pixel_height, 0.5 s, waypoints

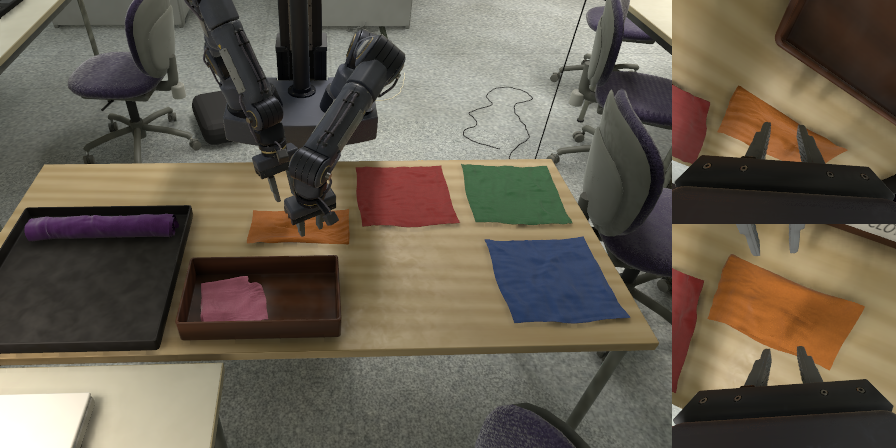R -122 856 1065, 18 97 -15, -87 9 -48, 36. L -52 857 936, -2 97 24, -88 9 -46, 37. Base. Camera 927, 1 67 74, 100 -1 0

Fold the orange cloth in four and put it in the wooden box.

R294194060491539506503 L300227060505537509500 B500500500
